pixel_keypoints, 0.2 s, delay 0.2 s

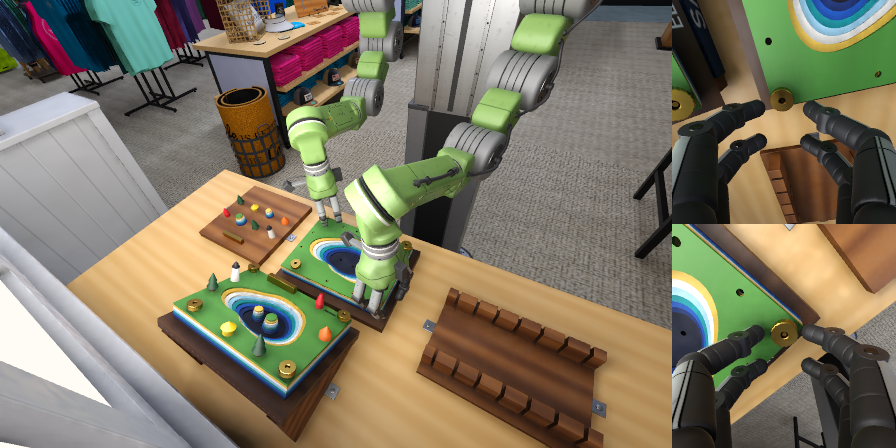R -17 -27 808, 17 68 72, -21 -69 70, 33, tips 19 -25 147, 18 24 146, -18 25 147, -18 -25 147. L 95 147 593, 15 72 67, 71 -55 44, 34, tips 19 25 146, 18 -25 146, -18 -25 147, -18 25 147. Base. Camera 622, -10 -70 -71

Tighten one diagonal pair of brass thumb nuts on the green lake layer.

R483432504495494507491477500t500503500i500498500m500497500r500503500 L544551500554597498539621502t500500500i500500500m500500500r500499499 B500500500
